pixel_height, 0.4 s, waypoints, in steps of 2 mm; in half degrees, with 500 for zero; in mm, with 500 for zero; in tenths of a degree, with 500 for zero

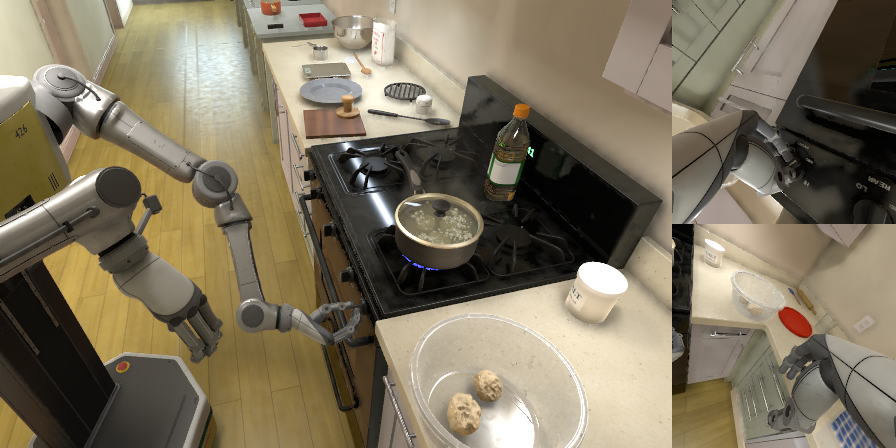R -223 552 412, 0 100 0, 85 0 -52, 55, tips 13 15 134, 25 87 135, 7 86 135, -11 88 131. L 38 821 677, 84 -17 52, -53 -50 69, 7, tips 17 -38 133, 24 -61 133, 5 -62 136, -11 -58 131. Base. Camera 1701, 0 63 77, 100 0 0

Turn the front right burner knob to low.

R190331575500500500499t500499500i500500500m500500500r500500501 L351309440437500483493t502469486i498510495m500516493r500500500 B500500500
